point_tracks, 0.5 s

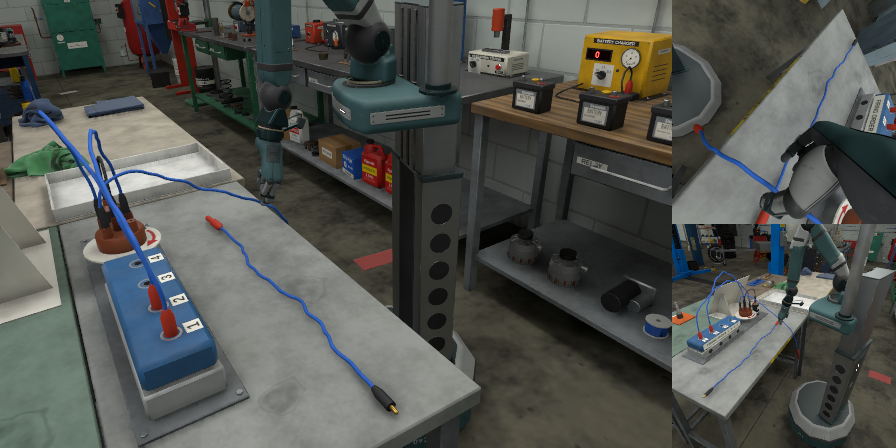R -182 -82 1251, -41 56 72, 22 82 -52, 32, tips 15 14 124, 15 79 126, 6 44 74. Base. Camera 1414, -5 -89 -45
0: (277.1, 157.9, 1.165)
1: (259.9, 181.6, 1.265)
2: (263.0, 198.1, 1.238)
3: (0.015, 0.014, 0.124)
4: (0.015, 0.079, 0.126)
5: (0.006, 0.044, 0.074)
base: (0.000, 0.000, 0.000)

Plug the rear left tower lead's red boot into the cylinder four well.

0: (279.5, 165.5, 1.188)
1: (264.4, 189.5, 1.288)
2: (266.3, 203.1, 1.265)
3: (0.015, 0.020, 0.124)
4: (0.015, 0.072, 0.126)
